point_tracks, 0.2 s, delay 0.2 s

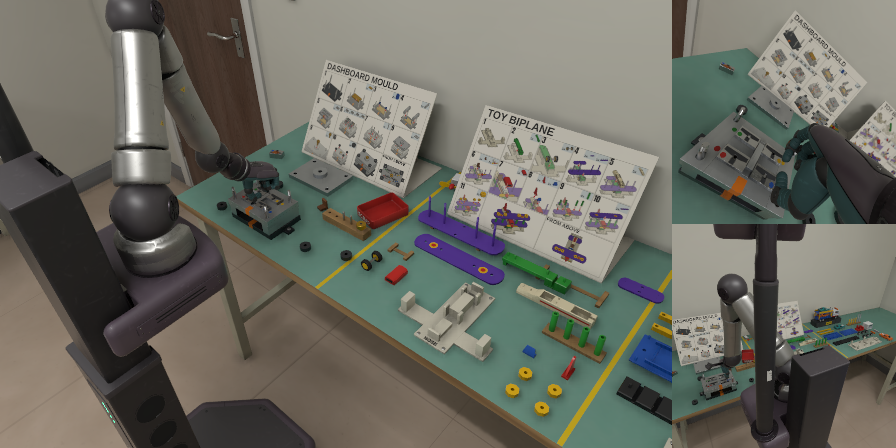R -187 -75 1449, 14 72 68, 67 -57 47, 7, tips 17 30 106, 19 60 108, 7 44 67, -10 42 59, -22 41 53. Base. Camera 941, -8 -77 -63
0: (253.4, 158.1, 1.368)
1: (260.6, 197.3, 1.443)
2: (268.1, 191.8, 1.456)
3: (0.017, 0.030, 0.106)
4: (0.019, 0.060, 0.108)
5: (0.007, 0.044, 0.067)
6: (-0.010, 0.042, 0.059)
7: (-0.022, 0.041, 0.053)
base: (0.000, 0.000, 0.000)

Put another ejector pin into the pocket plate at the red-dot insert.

0: (298.2, 150.6, 1.342)
1: (302.8, 191.3, 1.416)
2: (310.7, 185.2, 1.430)
4: (0.018, 0.064, 0.108)
5: (0.007, 0.044, 0.074)
6: (-0.010, 0.042, 0.063)
7: (-0.022, 0.039, 0.056)
